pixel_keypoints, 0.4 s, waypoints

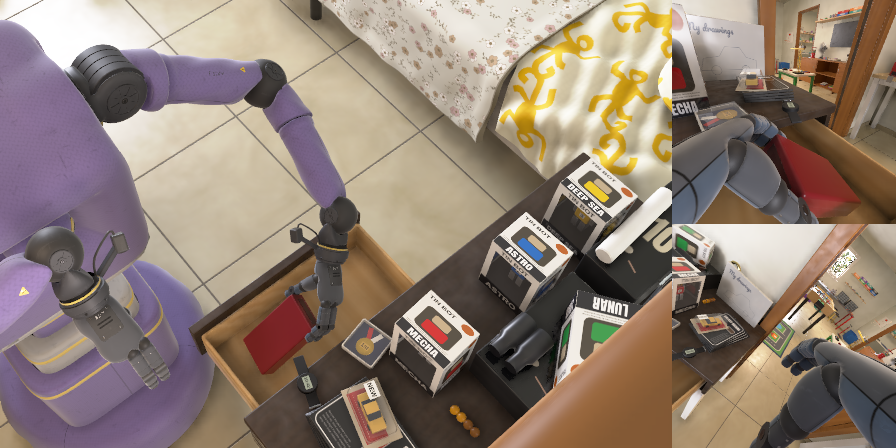R -284 180 1127, -1 48 87, 64 68 -37, 83, tips 17 -11 104, 26 92 107, 7 92 107. L -64 171 1505, -60 64 49, -48 -77 42, 83, tips 17 9 105, 26 -91 106, 7 -92 106. Camera 2162, 1 -48 -87

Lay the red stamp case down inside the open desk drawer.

R282639500 L503582517455609514477666518t501471504i500526501m500515502
